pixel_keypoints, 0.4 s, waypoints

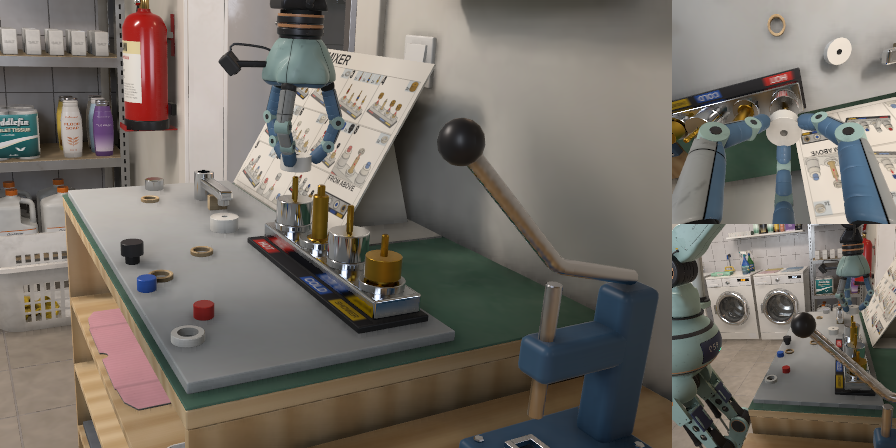R -52 -95 945, -4 96 29, 28 -26 92, 36, tips 0 -26 146, 23 13 146, -22 12 147. Base. Camera 325, 5 -96 -28

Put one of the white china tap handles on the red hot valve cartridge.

R463263503455403509465395495t500506497i491496497m510495496 B499500500
